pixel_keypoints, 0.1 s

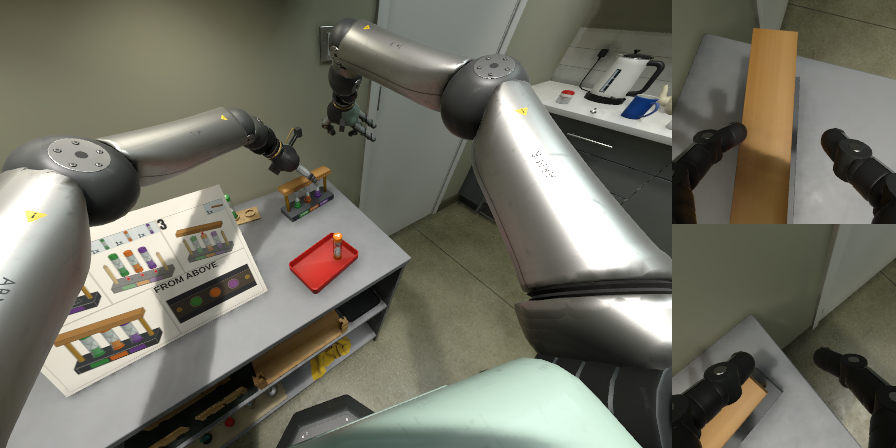R 20 -304 741, 0 13 99, 100 7 -1, 41, tips 0 -30 145, 23 102 129, 0 29 147, -23 102 129. L -101 -166 748, 45 24 86, 68 52 -51, 53, tips 0 36 145, 23 -102 129, 0 -34 148, -23 -103 129. Base. Camera 565, 0 -70 -71

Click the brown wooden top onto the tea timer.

R506327501494361501515363501t500500500i500500500m500500500r500500500 L444400521475433515461419521t500500500i500500500m500500500r500500500 B500500500
